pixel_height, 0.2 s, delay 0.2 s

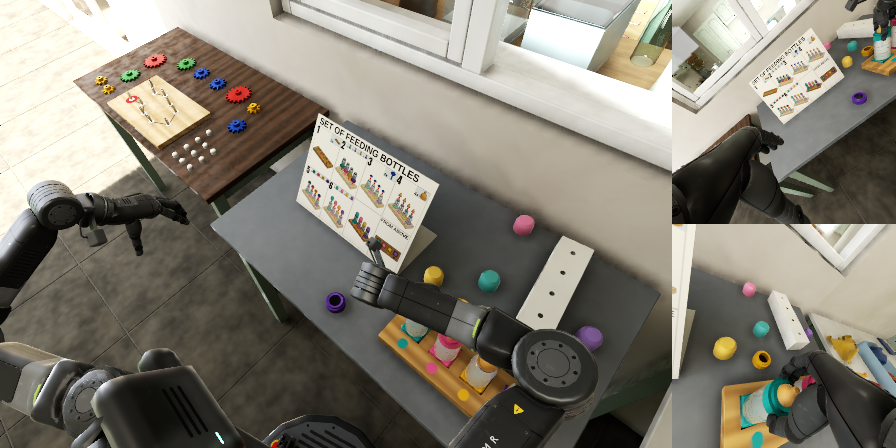R 107 831 351, 0 100 1, 99 0 13, 45, tips 16 16 124, 24 76 125, 6 76 125, -11 43 56, -22 42 51. L -462 682 491, 1 100 0, -72 0 -69, 96, tips 15 12 123, 21 -106 124, 4 -106 125, -13 -107 122, -28 -104 102. Base. Camera 974, -8 81 58, 100 10 0

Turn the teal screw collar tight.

R419309142498551500485t501522496i499489498m500490497r500500500l501499501 L161234292 B500500500
